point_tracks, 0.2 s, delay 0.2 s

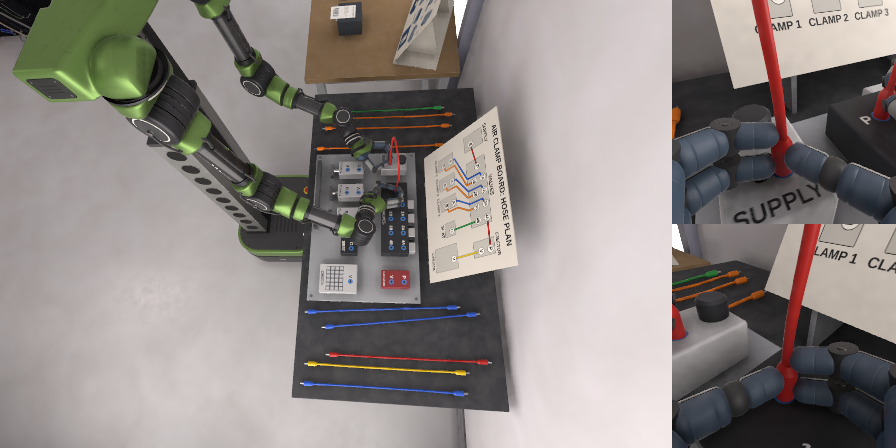R 220 -131 1215, 79 -50 36, 61 65 -45, 4, tips 0 -9 127, 12 12 130, -12 12 132. L 202 -230 1248, 91 40 2, -40 91 -12, 4, tips 0 9 127, 12 -12 131, -12 -12 132. Base. Camera 2014, -11 -33 -94
0: (371.0, 202.5, 1.173)
1: (393.9, 184.7, 1.221)
2: (398.5, 188.6, 1.210)
3: (0.000, -0.009, 0.127)
4: (0.012, 0.012, 0.130)
5: (-0.012, 0.012, 0.132)
10: (360.1, 147.4, 1.246)
11: (388.6, 163.6, 1.246)
12: (391.1, 157.8, 1.249)
13: (0.000, 0.009, 0.127)
14: (0.012, -0.012, 0.131)
15: (-0.012, -0.012, 0.132)
base: (0.000, 0.000, 0.000)

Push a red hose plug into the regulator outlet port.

0: (371.1, 202.7, 1.175)
1: (391.9, 183.2, 1.228)
2: (400.6, 190.7, 1.208)
3: (0.000, -0.022, 0.130)
4: (0.012, 0.021, 0.130)
5: (-0.012, 0.020, 0.130)
10: (360.1, 147.8, 1.248)
11: (387.4, 166.5, 1.248)
12: (392.1, 155.7, 1.253)
13: (0.000, 0.022, 0.130)
14: (0.012, -0.021, 0.131)
15: (-0.012, -0.020, 0.130)
